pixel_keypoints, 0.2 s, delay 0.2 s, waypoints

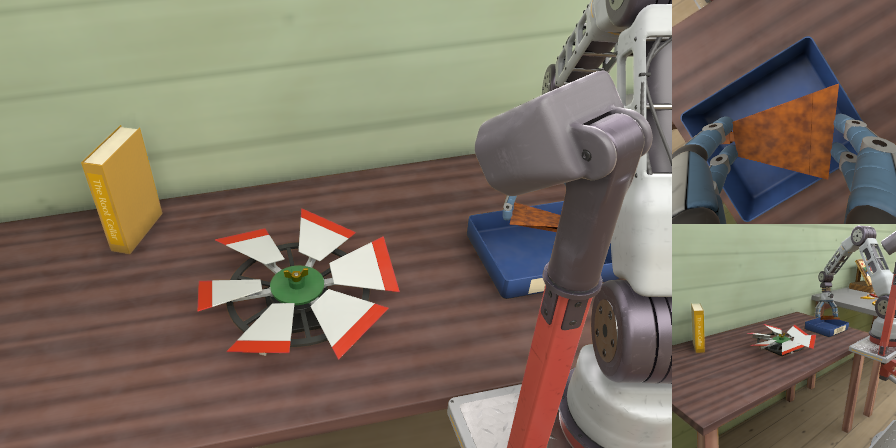R 401 -16 1246, -6 92 39, -95 -18 28, 110, tips 18 -64 147, 18 63 147, -18 63 147, -18 -64 148. Base. Camera 884, -4 -78 -63

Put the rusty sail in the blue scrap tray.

R715416504733511506674495502t500503501i500494501m500494502r500506502 B500500500
